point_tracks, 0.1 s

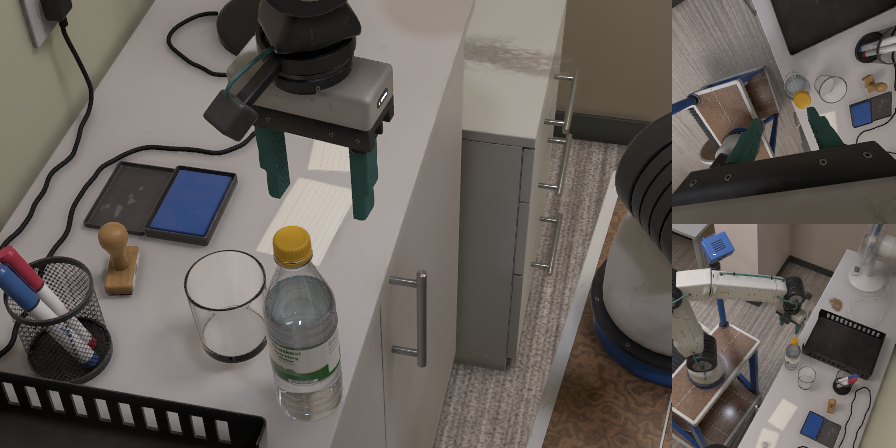R -12 -27 881, 6 71 70, -91 -25 33, 62. Camera 890, -6 -71 -70
0: (307.7, 65.7, 0.797)
1: (367.6, 201.7, 0.868)
2: (272.5, 177.0, 0.894)

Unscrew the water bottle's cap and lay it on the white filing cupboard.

0: (280.1, 79.0, 0.819)
1: (331.9, 220.0, 0.883)
2: (258.4, 175.8, 0.925)
